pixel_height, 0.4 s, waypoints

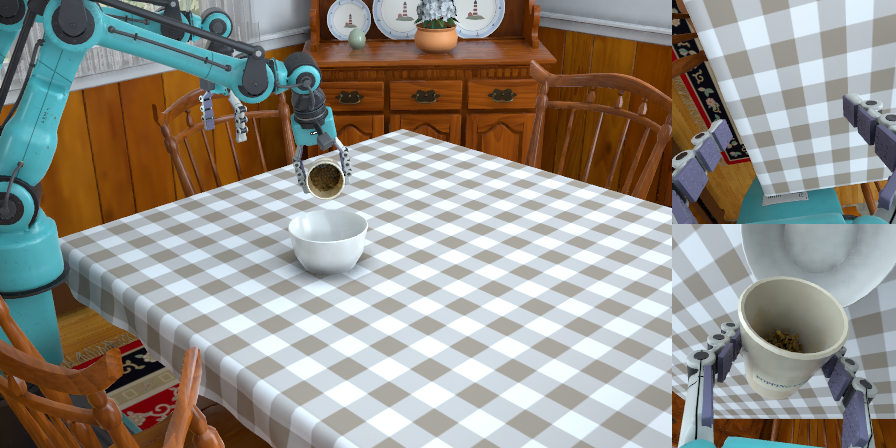R -37 624 1601, 15 96 24, -98 17 -6, 74. L -273 589 1815, 0 100 0, 67 0 -75, 116. Camera 775, -1 41 91, 100 3 0

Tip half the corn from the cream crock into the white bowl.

R326183147529500500491 L224134187500500500500
